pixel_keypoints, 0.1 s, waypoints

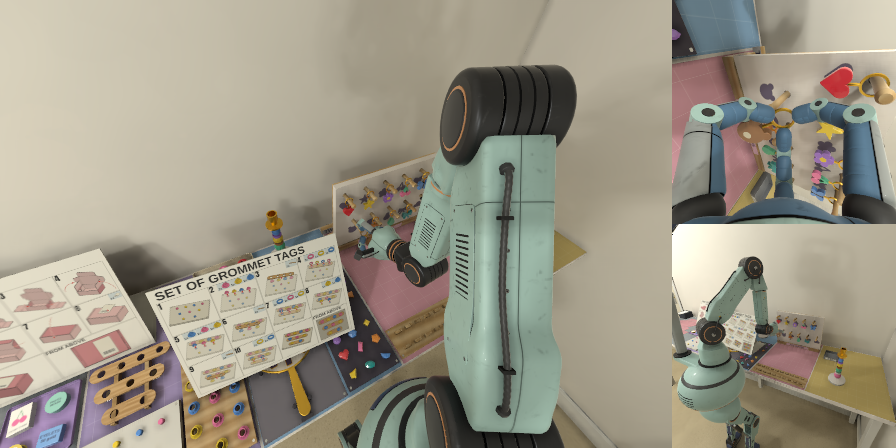R 85 23 775, -44 -28 85, 33 -93 -13, 21, tips 0 -20 132, 16 9 132, -16 9 132. Base. Head -25 47. Camera 1562, 0 -68 -73

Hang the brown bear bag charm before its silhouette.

R550554574524520537530511540t500503499i496497497m504498498 B500500500 E502500
